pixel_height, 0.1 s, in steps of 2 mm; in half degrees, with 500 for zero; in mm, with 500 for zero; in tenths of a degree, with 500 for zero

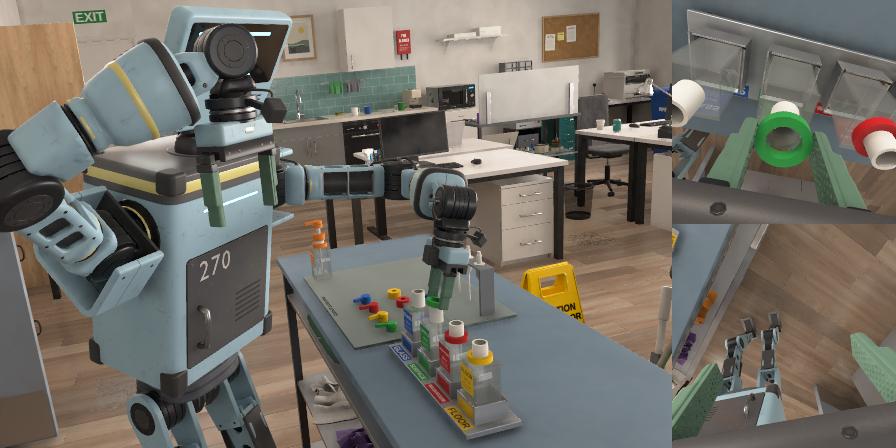R -143 180 825, 0 100 0, -49 0 -87, 110. L 173 494 1193, -22 97 -6, 27 0 -96, 45. Base. Camera 1515, -2 25 97, 100 9 0

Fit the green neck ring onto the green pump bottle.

R244206667 L435300510502500496491 B500500500
